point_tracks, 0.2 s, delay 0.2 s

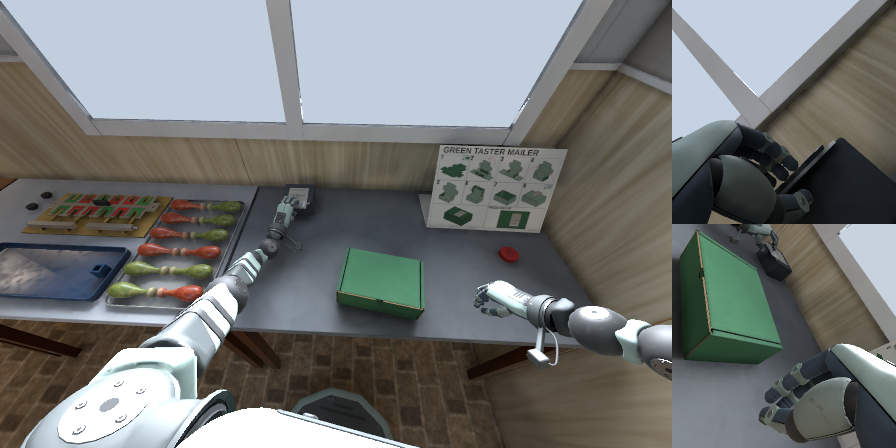R 344 195 551, -6 56 83, -45 -75 48, 3, tips 12 32 105, 18 47 106, 3 47 105, -11 47 102. L -151 -67 883, 25 -37 90, -11 91 40, 20, tips 13 -24 103, 18 -56 104, 4 -57 105, -11 -59 102. Base. Camera 696, 0 -65 -76
0: (517.0, 289.2, 0.452)
1: (485.1, 310.4, 0.545)
2: (477.8, 301.5, 0.556)
3: (0.012, 0.032, 0.105)
4: (0.018, 0.047, 0.106)
5: (0.003, 0.047, 0.105)
6: (-0.011, 0.047, 0.102)
10: (280.1, 216.1, 0.776)
11: (294.6, 210.2, 0.891)
12: (295.1, 200.3, 0.875)
13: (0.013, -0.024, 0.103)
14: (0.018, -0.056, 0.104)
15: (0.004, -0.057, 0.105)
16: (-0.011, -0.059, 0.102)
base: (0.000, 0.000, 0.000)

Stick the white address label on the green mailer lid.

0: (516.8, 289.0, 0.452)
1: (484.9, 310.2, 0.546)
2: (477.7, 301.4, 0.557)
3: (0.013, 0.032, 0.105)
6: (-0.011, 0.048, 0.102)
10: (280.1, 215.6, 0.775)
11: (294.5, 210.4, 0.892)
12: (295.0, 199.0, 0.874)
13: (0.012, -0.020, 0.104)
14: (0.018, -0.059, 0.105)
15: (0.004, -0.059, 0.105)
